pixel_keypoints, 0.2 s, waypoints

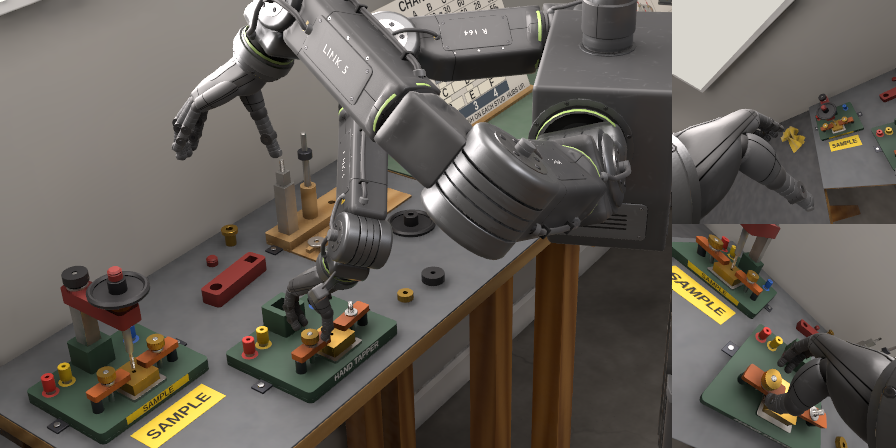R -35 150 1614, 7 86 50, -72 -30 62, 38, tips 13 14 104, 20 65 105, 5 64 105, -8 34 53, -18 32 48. L -116 -85 1241, 7 86 50, 96 7 -26, 81, tips 13 10 103, 18 -89 104, 3 -90 105, -11 -90 102, -24 -88 86. Base. Camera 1010, -7 -86 -50

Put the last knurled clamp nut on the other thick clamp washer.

R475528502496641504467625500t500501500i500501500m500499499r500500502l500500501 L383233500 B500500500
